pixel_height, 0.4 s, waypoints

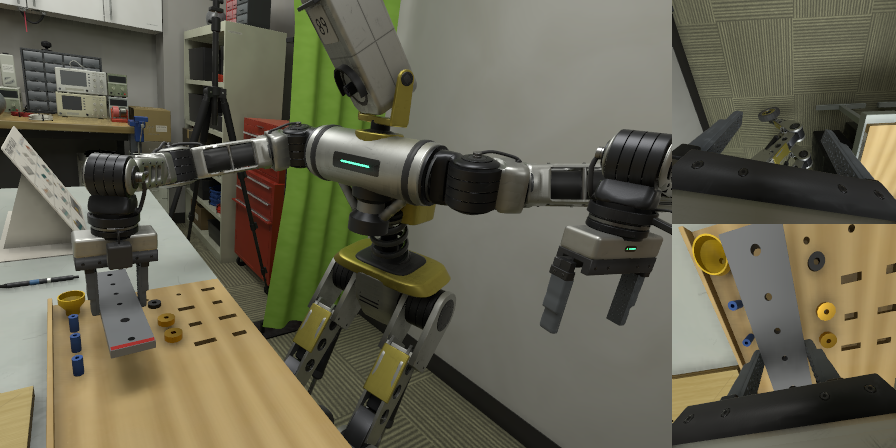R -316 348 569, 0 100 -1, 82 1 58, 56. L 353 235 453, 0 100 0, -95 0 -32, 110. Base. Camera 441, 3 30 95, 99 -11 0

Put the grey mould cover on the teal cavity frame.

R119257107501501500489 L585317206500500500500 B500500500
